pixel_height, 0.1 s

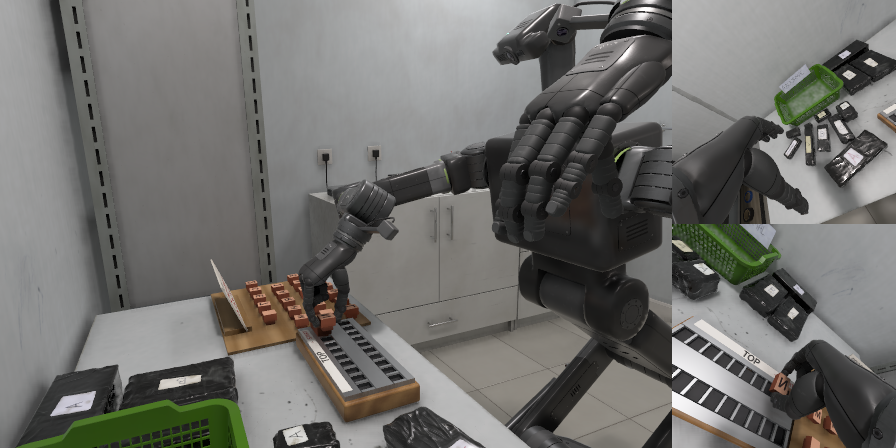R -36 334 744, 0 100 1, -93 0 -37, 13, tips 15 26 124, 15 64 125, 6 45 63, -10 42 56, -22 41 51. L 186 79 364, 0 100 0, 92 0 38, 96, tips 15 12 123, 21 -106 124, 4 -106 125, -13 -107 122, -28 -104 102. Base. Camera 415, -1 21 98, 100 5 0

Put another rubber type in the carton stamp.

R325325064500500500487t501510498i501491498m500500500r500502499l500501500 L562212336 B500500500
